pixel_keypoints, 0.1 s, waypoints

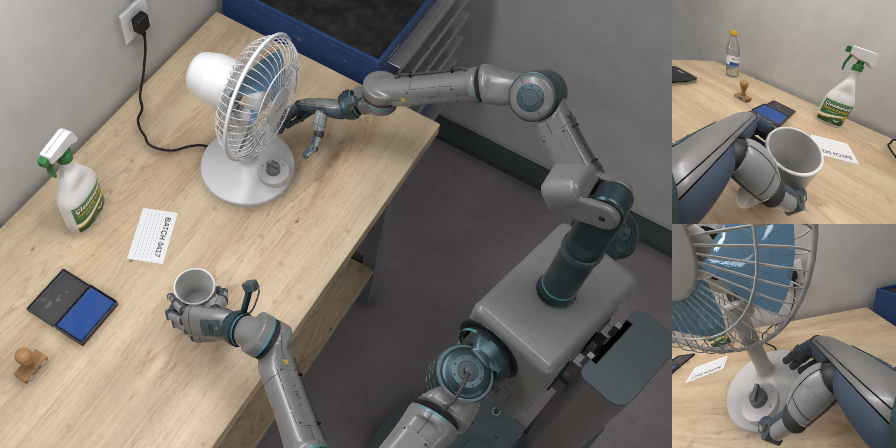R -97 -182 1775, -56 81 19, -74 -59 32, 80, tips 15 0 122, 21 94 121, 4 95 123, -13 95 119, -28 94 102. L -269 138 1585, -23 -36 90, 97 -19 17, 74, tips 14 -6 123, 21 -97 121, 4 -93 123, -12 -92 120, -28 -92 103. Camera 1517, 5 -52 -85

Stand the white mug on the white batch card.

R485305500t500500500l500500501 L355613491371566491330578493t503477497i500508502m500512499r500500500l500501500
